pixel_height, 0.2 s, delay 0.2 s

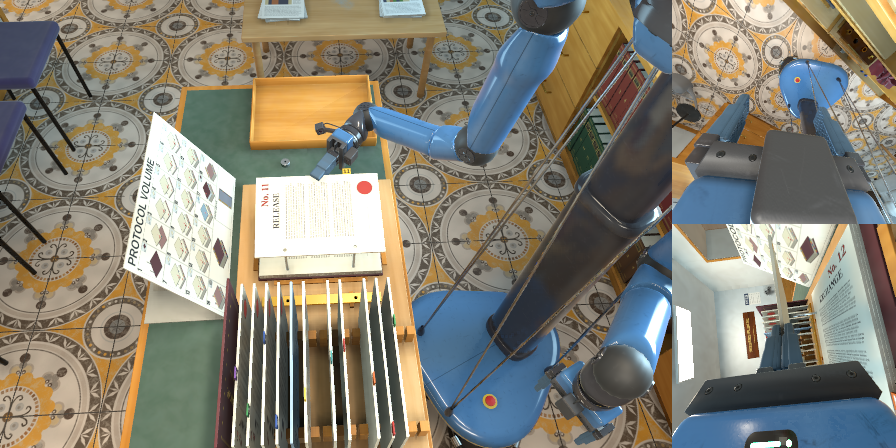R -40 957 785, -57 10 -81, 0 99 13, 5. L 416 938 227, 0 100 0, -48 0 88, 94. Base. Camera 1105, 1 83 56, 100 -1 0

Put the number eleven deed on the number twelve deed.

R316178137499500500495 L562409167 B500500500
